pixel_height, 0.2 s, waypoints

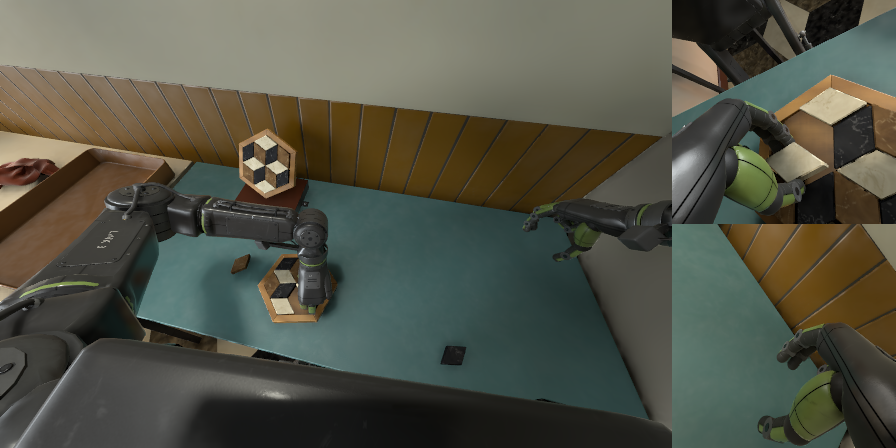R 444 408 248, 0 100 -1, -23 1 97, 61, tips 15 9 124, 24 84 126, 7 85 125, -10 40 66, -21 39 59. L -70 584 200, -5 97 25, -3 -25 97, 35, tips 15 -22 124, 24 -71 126, 7 -72 125, -10 -42 56, -22 -42 51. Base. Head 7 54. Camera 623, 0 81 58, 100 0 0

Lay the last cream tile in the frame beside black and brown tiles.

R544239216500500500500t500500500i500500500m500500500l500500500 L309291035500500500485t501488498i499506498m500505499r500500500l500500500 E500501
